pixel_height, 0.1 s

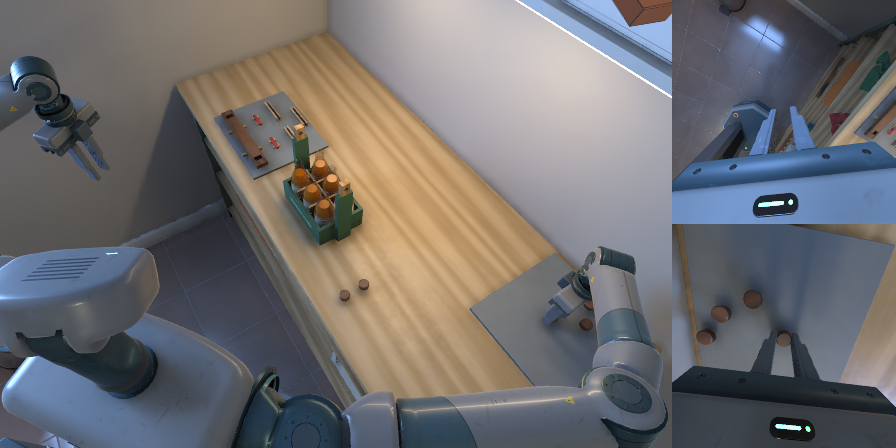R 547 996 393, 0 100 0, -85 0 -53, 26. L -576 775 678, 0 100 0, 35 0 94, 24. Base. Camera 1034, 0 83 56, 100 0 0

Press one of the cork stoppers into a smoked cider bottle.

R552315038500500500474 L098169259500500500500 B500500500
